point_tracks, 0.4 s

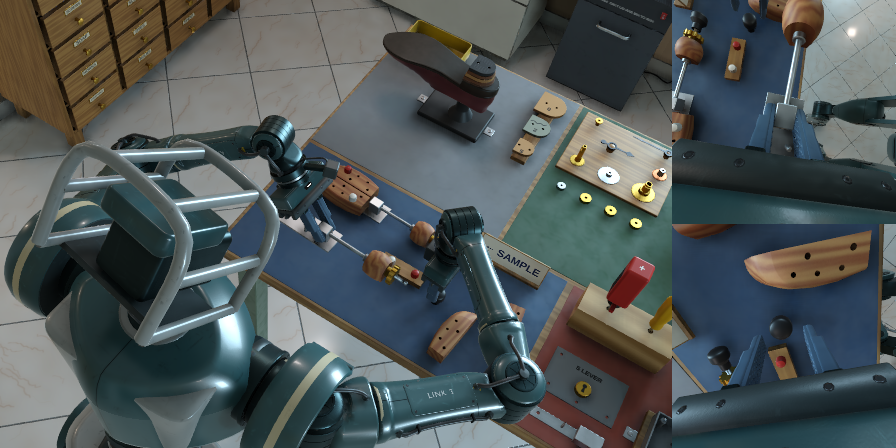R 203 121 1444, -6 57 82, -60 64 -48, 46. L -23 11 1365, 40 76 51, -58 65 -50, 22. Base. Camera 1308, 8 -56 -82
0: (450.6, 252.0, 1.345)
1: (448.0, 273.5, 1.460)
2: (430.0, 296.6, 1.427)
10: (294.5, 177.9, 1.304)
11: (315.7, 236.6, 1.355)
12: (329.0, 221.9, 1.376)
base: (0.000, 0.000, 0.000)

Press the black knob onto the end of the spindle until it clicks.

0: (448.5, 257.9, 1.369)
1: (446.0, 278.4, 1.483)
2: (428.2, 301.3, 1.451)
10: (294.1, 177.4, 1.303)
11: (319.1, 232.4, 1.360)
12: (325.6, 225.2, 1.370)
